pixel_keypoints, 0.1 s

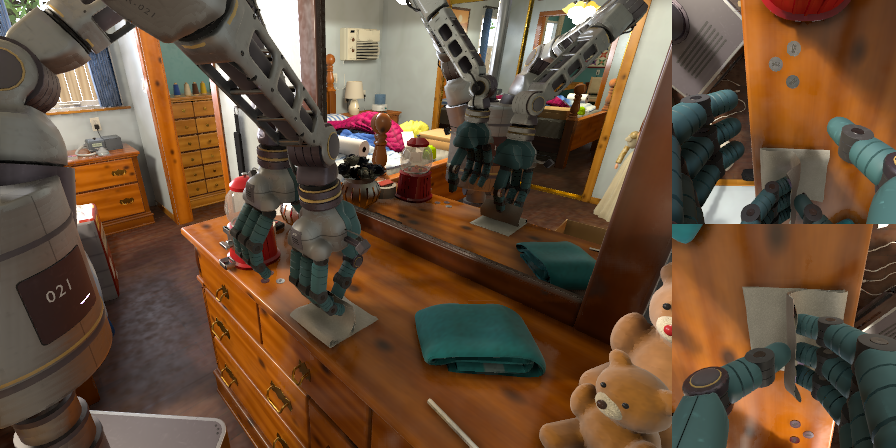R -2 156 824, 11 86 50, -75 40 -53, 0, tips 0 -6 227, 37 21 234, 0 22 232, -37 21 235. L -139 72 911, -3 89 46, 75 -28 60, 109, tips 0 70 232, 37 -67 234, 0 -68 235, -37 -67 235. Camera 562, -1 -91 -42

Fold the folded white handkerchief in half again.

R500536523506598516500604516t500505497i500500500m500492497r500499500 L443477501467529503421555498t500500500i500500500r500500500
